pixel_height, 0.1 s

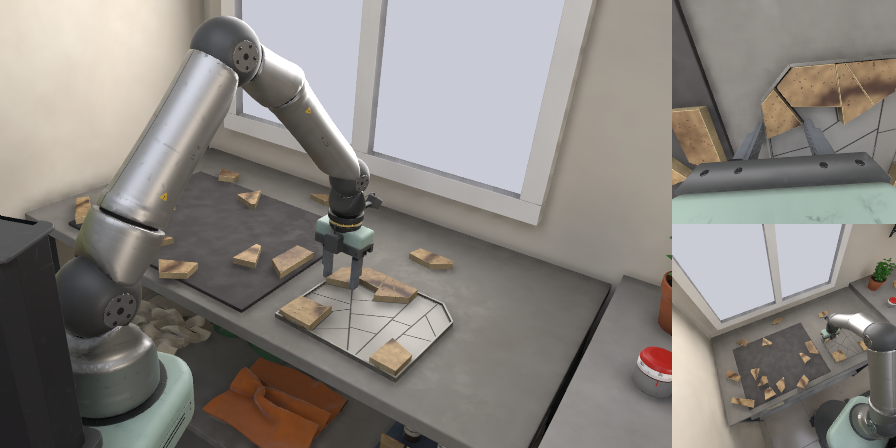R 53 660 1033, 0 100 0, 80 0 -60, 56. Base. Camera 685, 3 46 89, 100 -6 0

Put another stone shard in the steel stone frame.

R340271037 B500500500
